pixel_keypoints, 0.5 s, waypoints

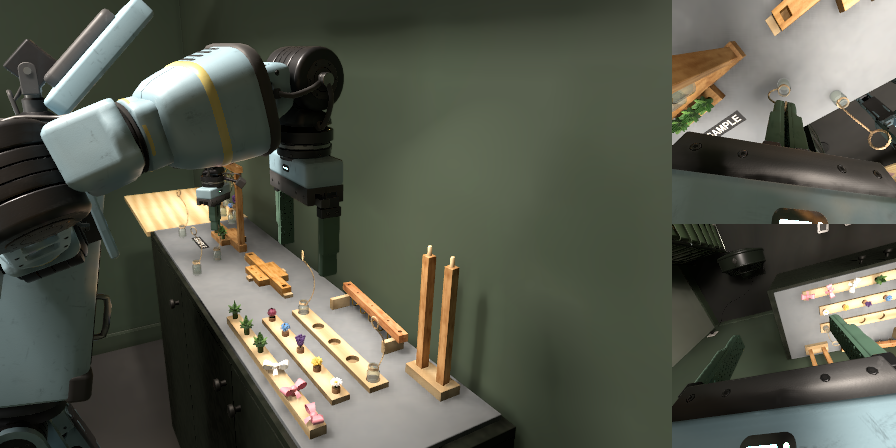R -39 31 649, -1 95 32, -48 -28 83, 110. L -358 5 1521, -1 96 28, -31 26 -91, 3. Base. Camera 602, 1 -95 -31

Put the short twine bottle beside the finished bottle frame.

R466396500493562500447514499 L377442500377503495382498505 B499500500
